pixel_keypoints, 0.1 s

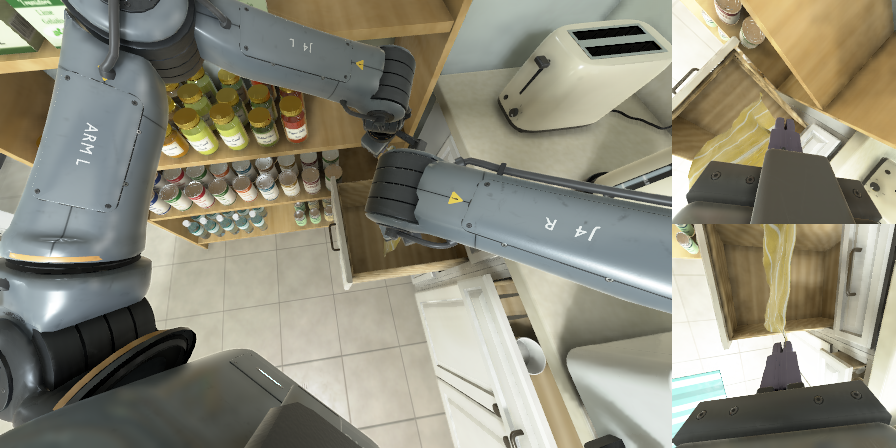R 158 15 525, 27 22 94, 92 -36 -18, 2. L 124 -213 612, 17 -4 98, 65 -74 -14, 2. Base. Head 31 69. Camera 1429, 0 -36 -93

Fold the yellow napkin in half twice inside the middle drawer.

R568489496564509496569506498 L545359502546380502542386500 B500500500
